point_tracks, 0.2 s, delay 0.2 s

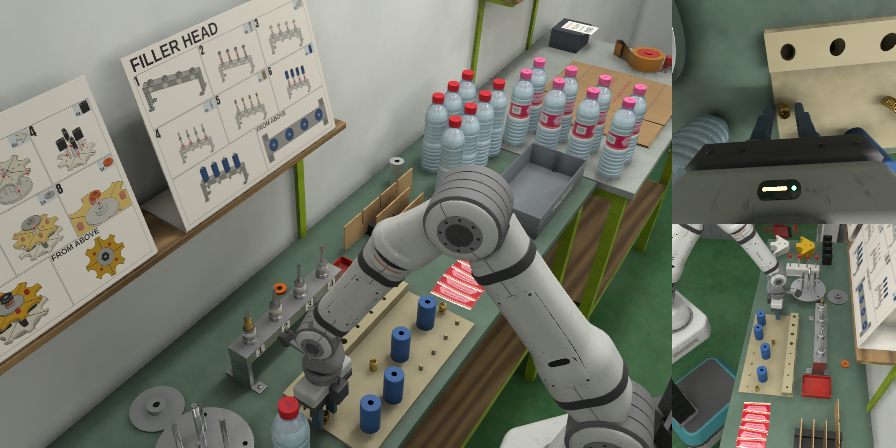R -21 350 1242, 2 78 63, 60 -51 62, 30. Base. Camera 1084, -1 -78 -63
0: (321.8, 371.3, 1.167)
1: (315.2, 422.3, 1.227)
2: (331.8, 403.6, 1.258)
base: (0.000, 0.000, 0.000)

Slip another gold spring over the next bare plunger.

0: (322.2, 372.4, 1.169)
1: (320.7, 417.6, 1.238)
2: (327.3, 410.0, 1.250)
